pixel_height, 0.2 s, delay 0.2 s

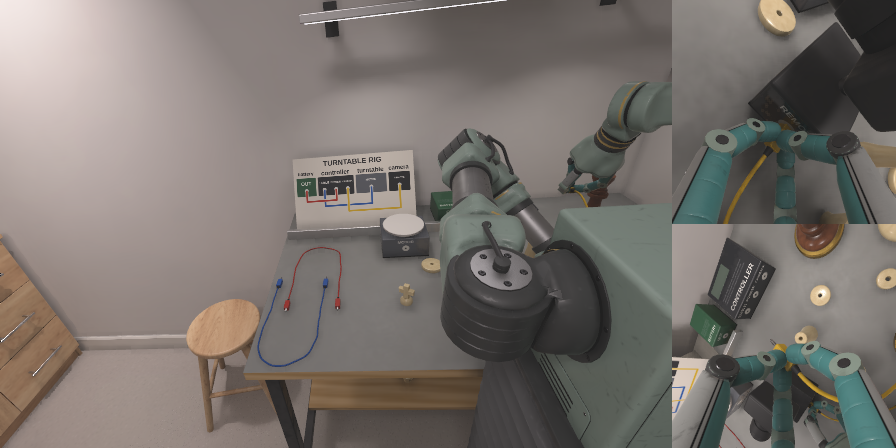R 517 378 705, 3 87 50, -5 50 -87, 4, tips 0 -6 143, 11 4 145, -11 5 145. L 340 582 619, -19 69 70, 15 -68 72, 1, tips 0 1 139, 10 -6 145, -12 -5 145. Base. Camera 629, -5 51 86, 99 10 0

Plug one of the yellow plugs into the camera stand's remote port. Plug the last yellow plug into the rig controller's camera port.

R559188228505507500514t500500500i467493476m533493476 L496282047501500500499t500501500i501500500m499500500 B500500500
